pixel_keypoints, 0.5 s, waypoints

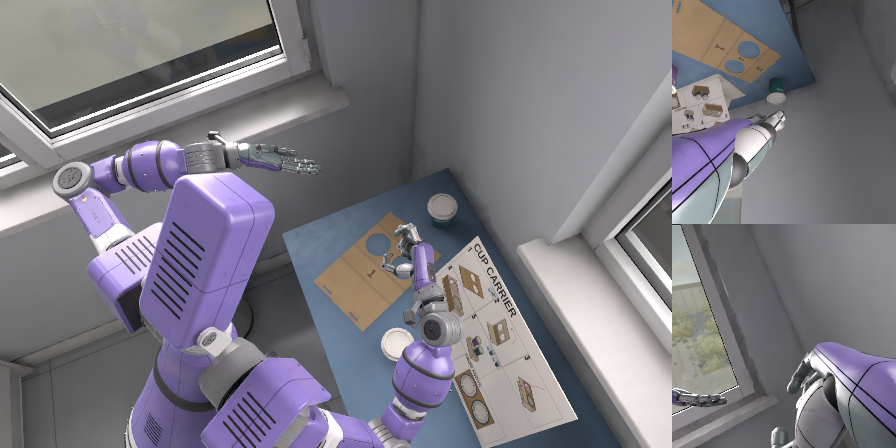R 118 43 1040, -67 -37 64, 40 -91 -11, 25, tips 16 19 107, 17 75 107, 6 43 74, -10 40 66. L -97 -214 1080, 77 -60 -22, -61 -57 -55, 29, tips 54 -104 74, 27 -143 97, 5 -154 102, -18 -145 97. Base. Camera 1276, -12 -45 -88

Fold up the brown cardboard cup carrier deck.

R586542545544538553549507554t500500500i500500500m500500500r500500500 L437437523454367548469380530t501500500 B500500500
